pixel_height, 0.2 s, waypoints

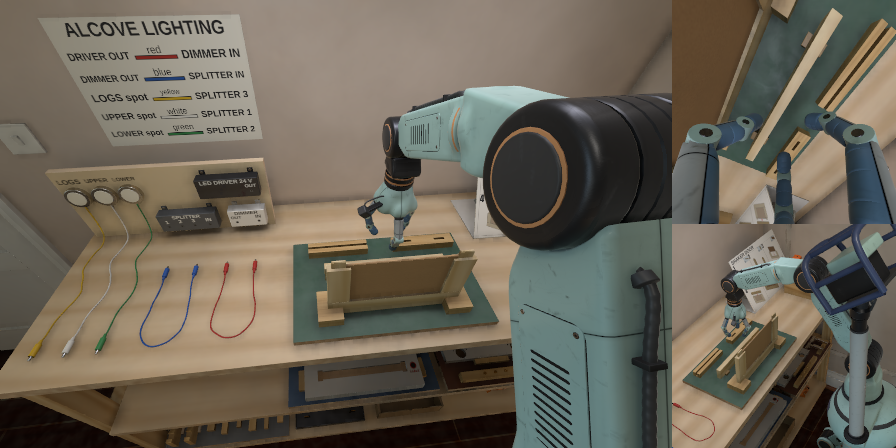R 128 500 487, 0 100 -1, -10 1 99, 55, tips 0 -36 147, 31 17 147, -31 18 147. Base. Camera 664, 0 69 72, 100 0 0

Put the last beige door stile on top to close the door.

R386246118501500500500t500500499i500500500m500500500 B500500500
